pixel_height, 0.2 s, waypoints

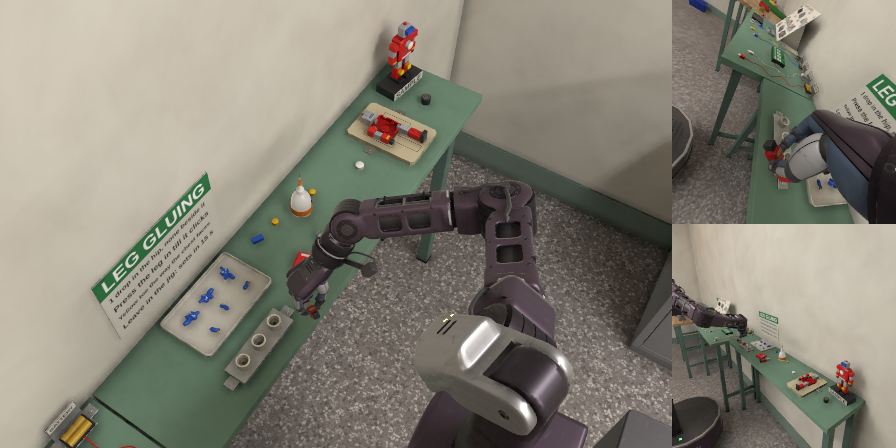R -46 1118 607, 4 100 -7, -87 0 -50, 5, tips 14 27 105, 14 50 105, 5 38 53, -9 36 47, -18 35 43. Base. Camera 1228, 0 81 58, 100 0 0

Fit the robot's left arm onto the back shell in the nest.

R309307110500500500495t502513496i501488496m500500500r500500500l500500500 B508464500
